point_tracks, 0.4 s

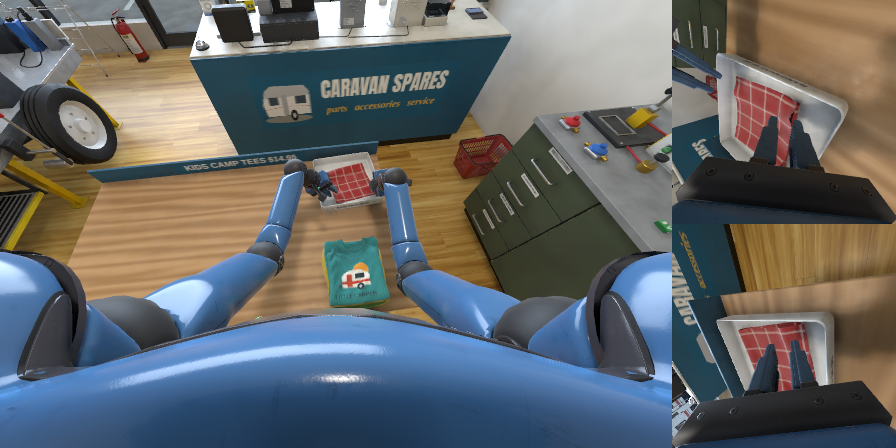R 161 -162 935, -11 -9 99, 17 98 11, 20. L -18 -134 922, 52 19 84, -80 46 39, 20. Base. Head 0 62. Camera 829, 0 -47 -88
0: (383.0, 181.4, 0.816)
1: (373.0, 179.4, 0.932)
2: (374.4, 189.0, 0.937)
10: (313.3, 180.5, 0.821)
11: (326.9, 193.0, 0.930)
12: (334.6, 188.0, 0.914)
base: (0.000, 0.000, 0.000)
head: (0.001, 1.082)

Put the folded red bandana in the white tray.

0: (384.4, 177.4, 0.792)
1: (374.0, 175.9, 0.908)
2: (375.5, 185.7, 0.913)
10: (311.5, 176.0, 0.799)
11: (325.7, 189.4, 0.907)
12: (333.6, 184.2, 0.891)
